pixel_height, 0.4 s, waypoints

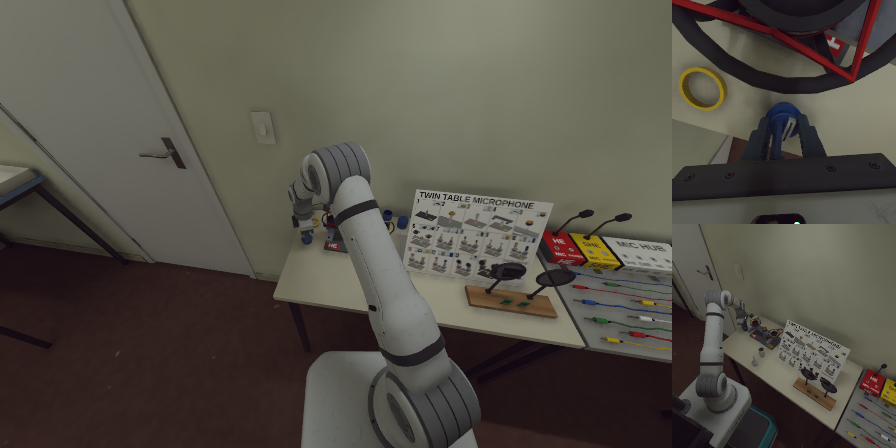R -119 706 607, 0 100 1, 26 1 -97, 31. Base. Camera 739, 0 72 69, 100 0 0

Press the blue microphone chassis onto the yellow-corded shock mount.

R312225134500501500491 B500500500
